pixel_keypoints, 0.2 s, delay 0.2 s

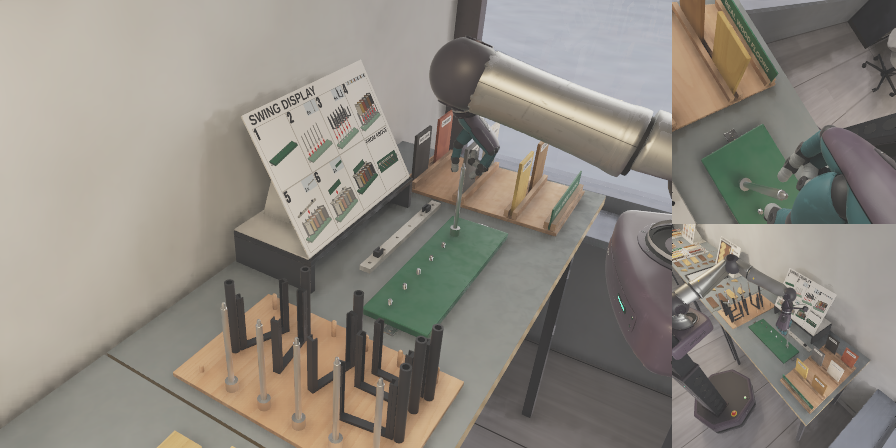R 276 -115 1329, -32 78 54, 93 36 4, 13, tips 15 27 124, 16 66 125, 6 44 74, -10 40 66, -21 39 59. Base. Camera 773, 1 -85 -53

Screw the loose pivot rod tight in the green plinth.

R641335525623418490630416513t500499500i500500500m500500500r500500500l500500500 B500500500
